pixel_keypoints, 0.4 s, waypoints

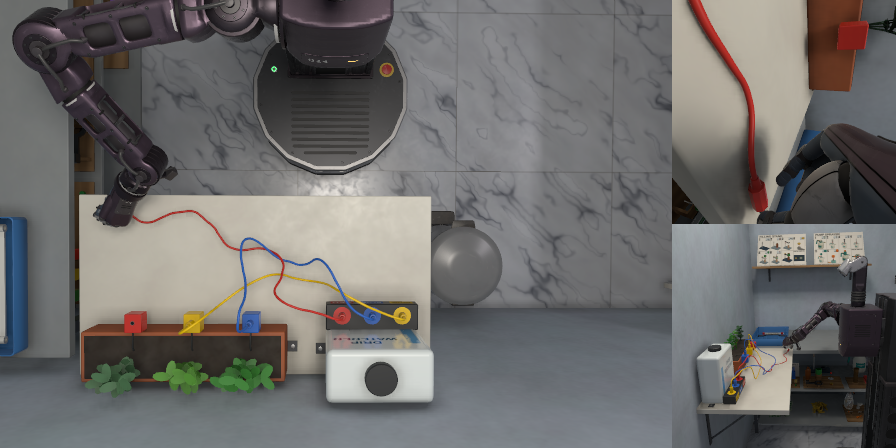R -490 -32 1167, -73 -10 68, -11 99 2, 15, tips 13 20 105, 13 58 106, 5 37 62, -8 34 55, -18 33 50. Base. Camera 1207, 2 2 -100

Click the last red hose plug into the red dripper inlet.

R300483516275466515273486514t500500500i500500500m500500500r500500499l501499501
